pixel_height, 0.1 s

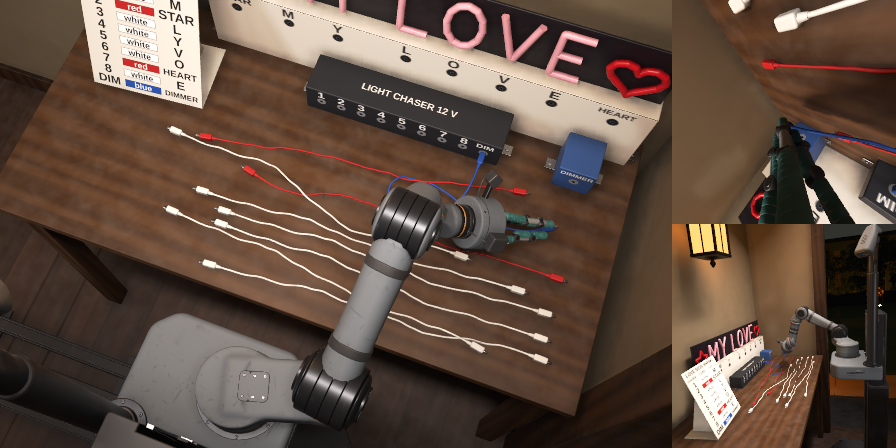R 395 1441 553, 86 50 13, -49 87 -7, 16. Base. Camera 1522, -1 93 36, 100 1 0

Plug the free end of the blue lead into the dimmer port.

R549226083500482500493 B500500500
